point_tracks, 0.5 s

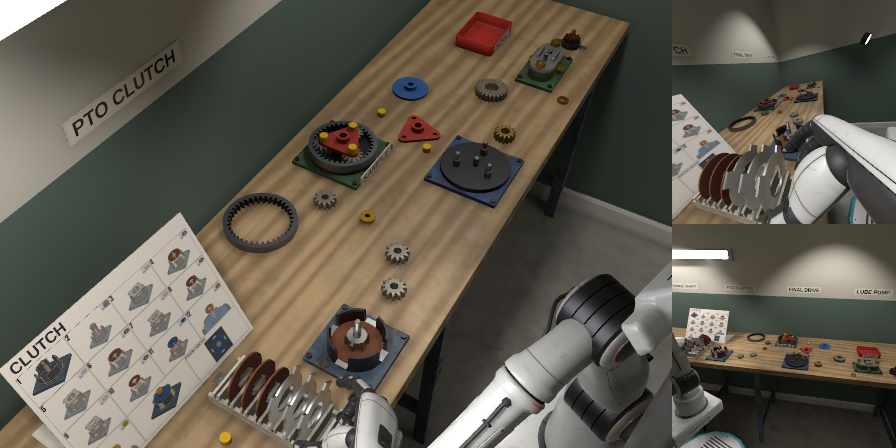R -21 334 1299, -58 10 81, 54 -70 47, 80, tips 22 -3 176, 22 135 178, 9 62 106, -14 57 94, -30 55 85. Base. Camera 1275, 0 -68 -73
0: (364.7, 420.7, 1.202)
1: (307.2, 436.4, 1.275)
2: (338.0, 389.9, 1.322)
3: (0.022, -0.003, 0.176)
4: (0.022, 0.135, 0.178)
5: (0.009, 0.062, 0.106)
6: (-0.014, 0.057, 0.094)
7: (-0.030, 0.055, 0.085)
base: (0.000, 0.000, 0.000)

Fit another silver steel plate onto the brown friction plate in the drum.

0: (357.8, 421.4, 1.218)
1: (301.4, 437.2, 1.291)
2: (331.6, 391.1, 1.338)
4: (0.022, 0.135, 0.177)
